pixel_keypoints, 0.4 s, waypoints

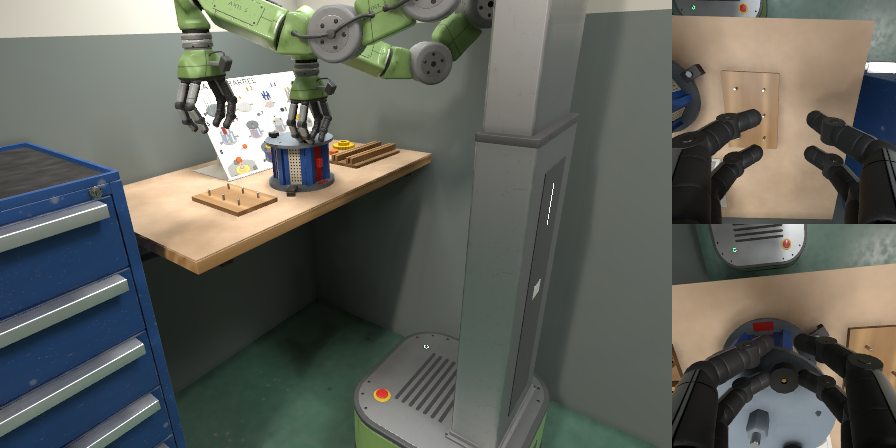R -62 -220 1108, 4 92 40, -68 32 -66, 17, tips 18 -16 147, 18 17 147, -18 19 146, -18 -20 145. L -270 -215 939, 4 91 40, -63 34 -70, 39, tips 18 27 146, 18 -28 146, -18 -28 147, -18 28 147. Base. Camera 1179, -4 -92 -40

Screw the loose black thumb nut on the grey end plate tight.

R467296495479368488461371503t500500500i500500500m500481492r500519492 L365261500t500501500i500499500m500500500r500500500 B500500500
